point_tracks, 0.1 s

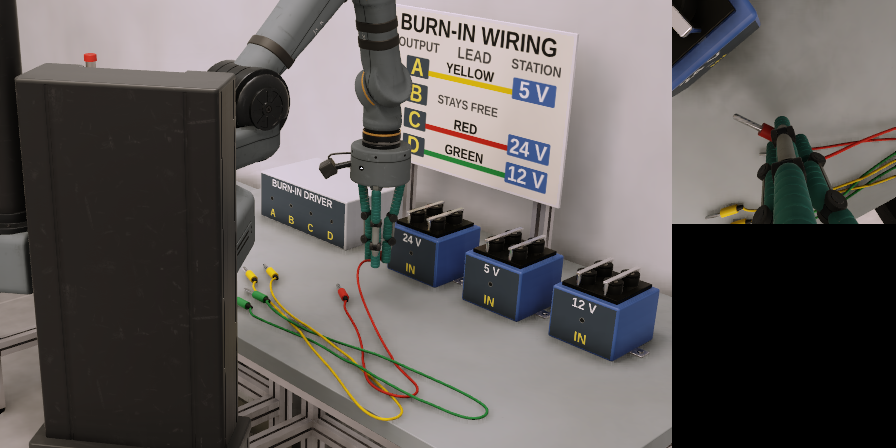R 70 56 1707, -2 94 34, 76 24 -61, 17. Base. Camera 714, 3 -94 -35
0: (378.5, 188.7, 1.666)
1: (367.4, 252.6, 1.718)
2: (384.5, 258.3, 1.695)
base: (0.000, 0.000, 0.000)

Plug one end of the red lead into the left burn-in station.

0: (383.0, 190.2, 1.675)
1: (376.2, 254.7, 1.723)
2: (384.2, 258.2, 1.708)
